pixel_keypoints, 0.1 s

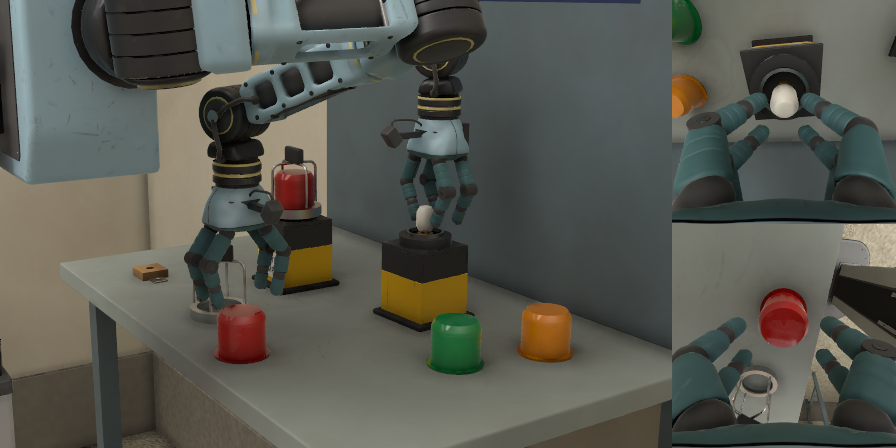R -121 80 1242, 0 97 24, -80 14 -58, 68, tips 19 -43 131, 19 42 131, -19 42 131, -19 -42 131. L 140 -16 1383, 0 97 23, -52 -20 83, 30, tips 19 23 131, 19 -23 131, -19 -23 131, -19 23 131. Base. Camera 453, 0 -97 -23

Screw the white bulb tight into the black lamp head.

R401454500434584501371603499t500499500i500501500m500501500r500500500 L599353503584476499609483507t500501500i500500500m500500500r500500500 B500500500
